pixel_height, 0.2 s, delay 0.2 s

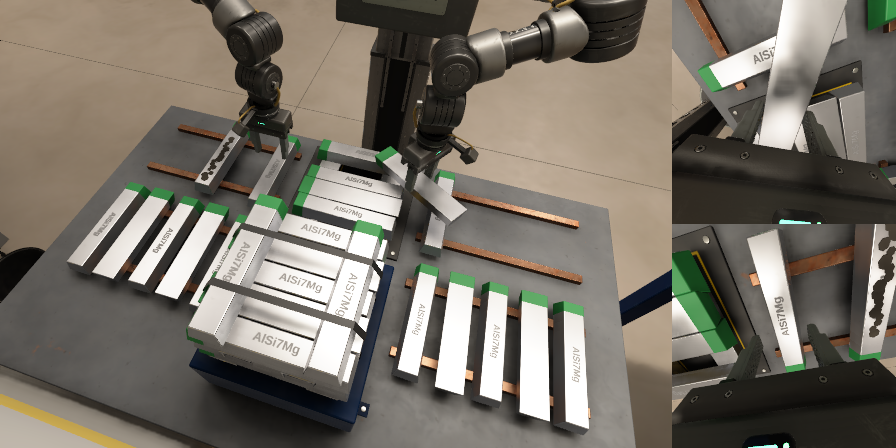R -149 683 682, 0 100 0, -95 0 30, 62. L 206 664 575, 0 100 0, -78 0 -63, 54. Base. Camera 788, 2 83 56, 100 -2 0

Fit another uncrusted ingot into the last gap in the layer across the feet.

R271149105500500500500 L390164130500465500490 B500500500
